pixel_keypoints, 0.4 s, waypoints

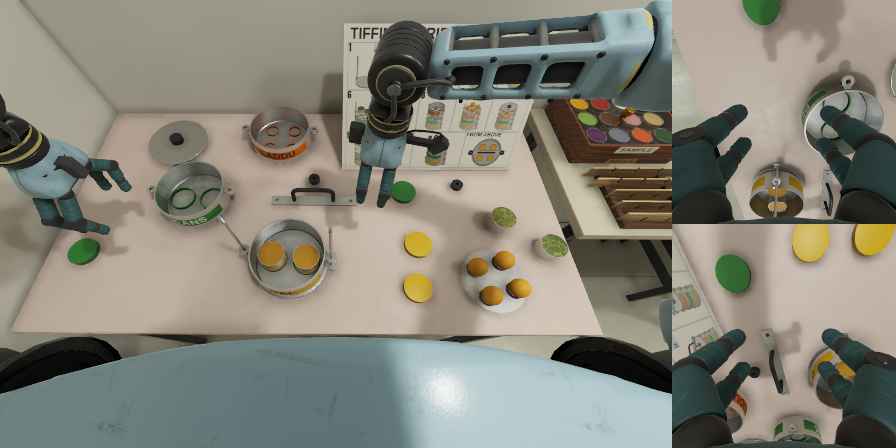R 72 -81 519, -1 45 89, -22 87 -44, 71, tips 19 -44 131, 19 43 131, -19 43 131, -19 -43 131. L -399 -32 482, 0 45 89, 9 -89 45, 67, tips 18 42 131, 19 -42 131, -19 -42 131, -19 42 131. Base. Head 0 63. Camera 576, 0 -45 -89

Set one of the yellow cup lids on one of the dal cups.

R604370452584411466579477459t500500500i500500500m500500500r500500500 L202402500280437502254507497t500500500i500500500m500500501r500500500 B500500500 E500499
